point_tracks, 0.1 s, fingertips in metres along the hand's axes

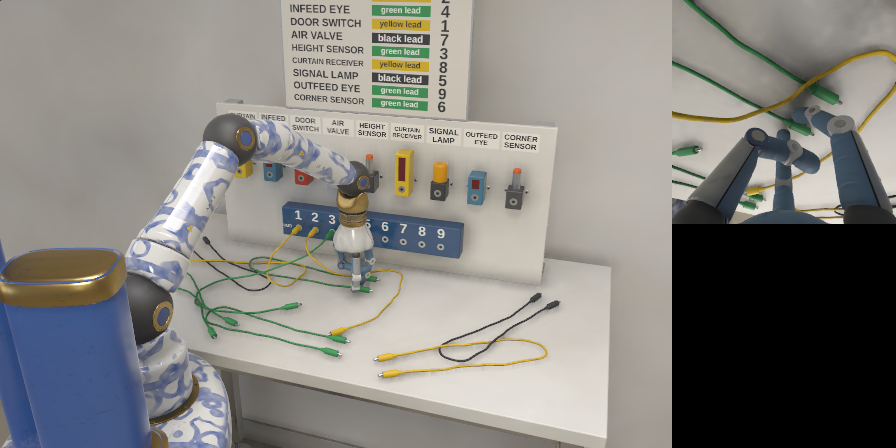R 40 132 1555, 2 91 41, 92 14 -36, 29, tips 0 28 102, 17 9 147, -17 9 147. Base. Camera 781, -2 -91 -41
0: (352.2, 233.3, 1.506)
1: (342.6, 279.3, 1.564)
2: (362.6, 283.1, 1.546)
3 thumb: (0.000, 0.028, 0.102)
4 index: (0.017, 0.009, 0.147)
5 middle: (-0.017, 0.009, 0.147)
base: (0.000, 0.000, 0.000)

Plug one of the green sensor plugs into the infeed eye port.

0: (352.2, 234.2, 1.507)
1: (342.6, 280.2, 1.565)
2: (362.5, 283.9, 1.547)
4 index: (0.017, 0.009, 0.146)
